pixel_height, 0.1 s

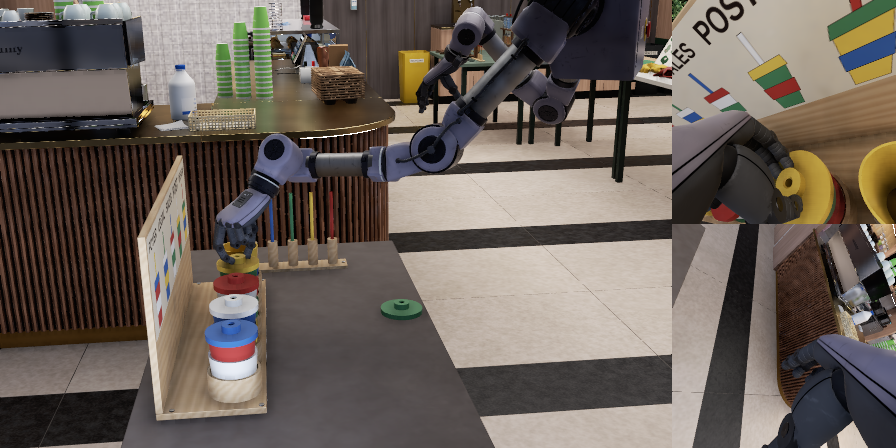R 278 335 2100, 23 95 21, -87 10 49, 96, tips 15 -12 123, 26 105 124, 5 106 125, -16 106 122, -40 102 103. L -214 534 1504, 0 100 0, 82 0 57, 26, tips 14 -25 124, 22 -67 125, 5 -65 125, -12 -43 55, -28 -40 51. Base. Camera 670, -1 30 95, 100 2 0

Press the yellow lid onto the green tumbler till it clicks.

R441105335 L236254136500500500501t500500500i500499500m500499500r500501501l500500500 B500500500
